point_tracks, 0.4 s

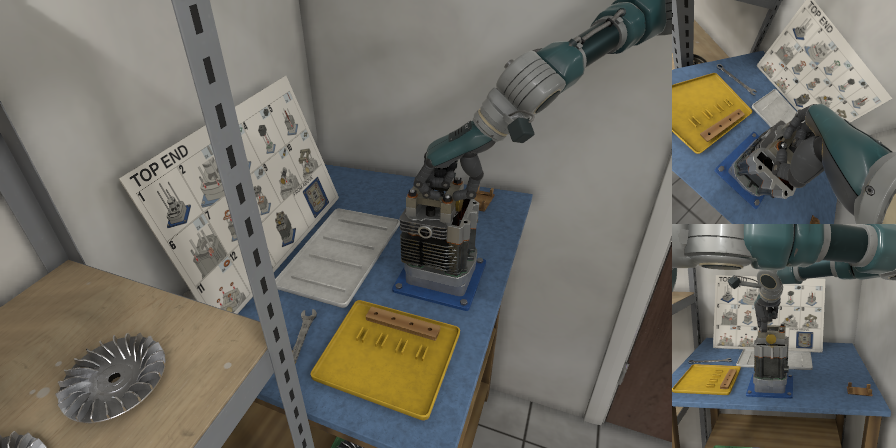R 187 -40 803, 6 82 58, -98 -6 20, 9, tips 17 30 107, 18 64 108, 6 43 74, -10 41 66, -22 39 59. Base. Camera 1443, -10 -82 -57
0: (450.7, 134.1, 0.734)
1: (453.9, 199.7, 0.801)
2: (436.7, 198.8, 0.806)
3: (0.017, 0.030, 0.107)
4: (0.018, 0.064, 0.108)
5: (0.006, 0.043, 0.074)
6: (-0.010, 0.041, 0.066)
7: (-0.022, 0.039, 0.059)
base: (0.000, 0.000, 0.000)

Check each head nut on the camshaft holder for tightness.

0: (452.5, 118.6, 0.730)
1: (455.7, 185.5, 0.798)
2: (438.2, 185.8, 0.800)
3: (0.017, 0.030, 0.106)
4: (0.018, 0.065, 0.109)
6: (-0.010, 0.040, 0.066)
7: (-0.021, 0.039, 0.060)
